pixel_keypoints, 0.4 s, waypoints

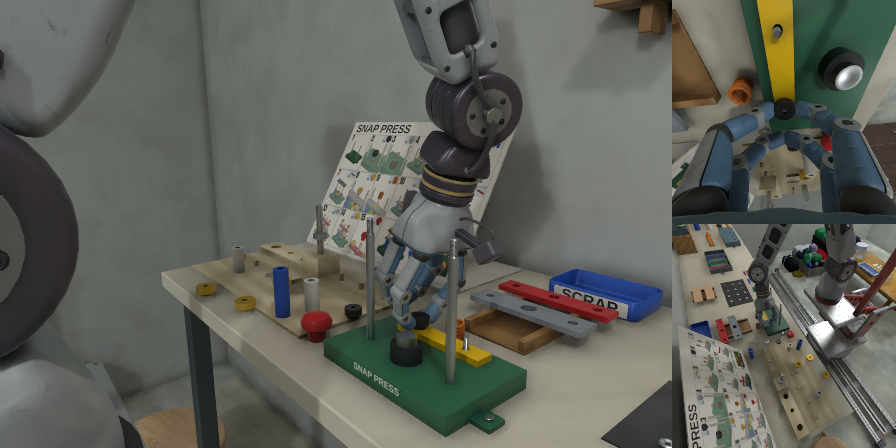R 93 103 591, -18 89 42, -83 9 -54, 17, tips 18 -16 146, 18 18 147, -18 5 142, -18 -5 142. Camera 1104, -2 -97 -22

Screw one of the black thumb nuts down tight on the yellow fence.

R596491497583619492568621513t500520491i500471486m500484491r500516492
